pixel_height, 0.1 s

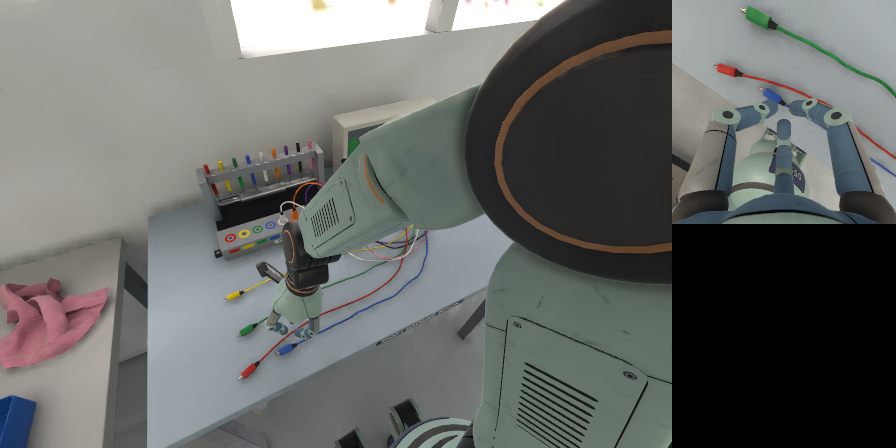R -92 562 237, -22 97 -10, 86 24 46, 17, tips 0 -17 146, 14 8 146, -15 8 146. Base. Camera 631, 0 73 69, 100 0 0

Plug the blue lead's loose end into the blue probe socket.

R292334059498501502504t500498501i502501501m499500501
